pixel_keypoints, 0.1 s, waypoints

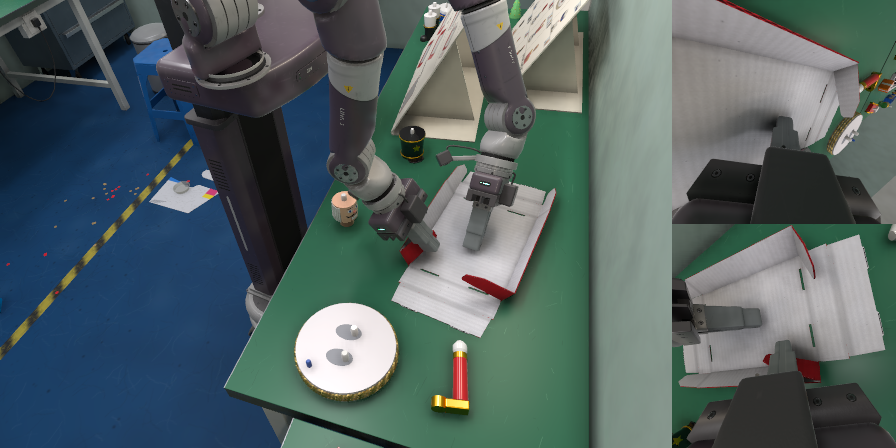R 163 35 830, 62 60 49, -48 80 -37, 0. L 243 32 842, -22 95 20, -45 8 -89, 0. Base. Camera 661, -11 -70 -71

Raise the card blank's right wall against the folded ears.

R560476481602531483596549481 L654432505633531507636529507 B501501500
